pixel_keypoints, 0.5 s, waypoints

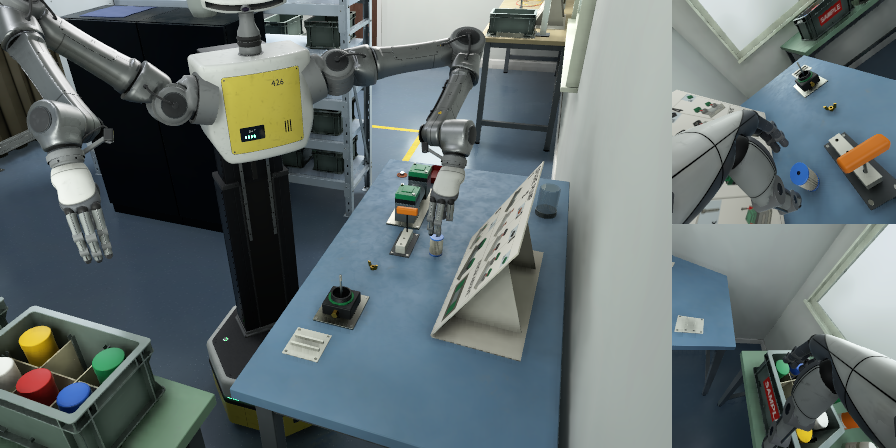R -461 26 1037, 4 85 53, 44 46 -77, 104, tips 9 -10 133, 25 112 135, 7 113 135, -11 113 131. L 268 -4 1393, 3 85 52, 36 -50 79, 68, tips 12 -9 134, 26 -93 136, 7 -93 135, -11 -44 71. Base. Camera 841, -4 -85 -53

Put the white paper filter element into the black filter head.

R247436500262497500268541500 L603437502604485504596512500t500501500i500500500m500500500r500500500 B500500500
